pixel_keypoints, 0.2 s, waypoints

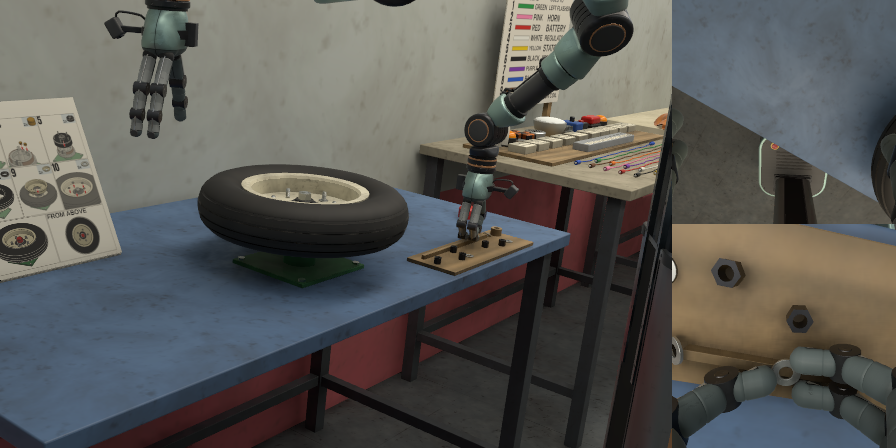R 285 32 1880, -9 96 27, -41 21 -89, 8, tips 0 -13 129, 12 12 131, -12 12 131. L -238 -146 1229, -9 96 27, 14 -25 96, 126, tips 0 75 145, 12 -74 147, -12 -74 147. Base. Camera 528, 9 -96 -27

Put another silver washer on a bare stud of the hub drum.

R641439500634520498631522502t500504497i500496498m500496498 L331209500344331500309353500 B500500500
